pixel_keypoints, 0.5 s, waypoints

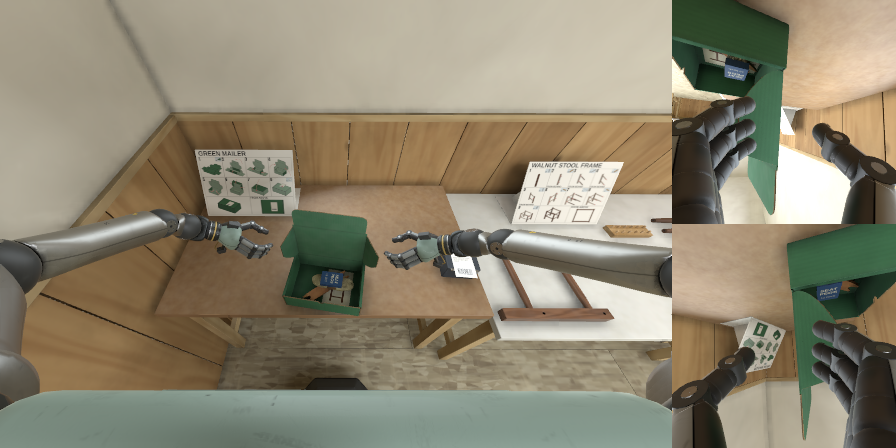R 194 82 790, -77 14 62, -35 73 -59, 55, tips 0 -38 145, 23 35 146, 0 35 147, -23 36 147. L -243 55 812, 80 21 56, -23 -76 61, 55, tips 0 37 145, 23 -35 146, 0 -35 146, -23 -35 147. Base. Head 0 52. Camera 1648, 0 -62 -79

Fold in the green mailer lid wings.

R581520519546516510544546500t500500500m500501500r500500500 L407500523443504509440534500t500500500i500500500m500500500r500500500 B500500500 E500499
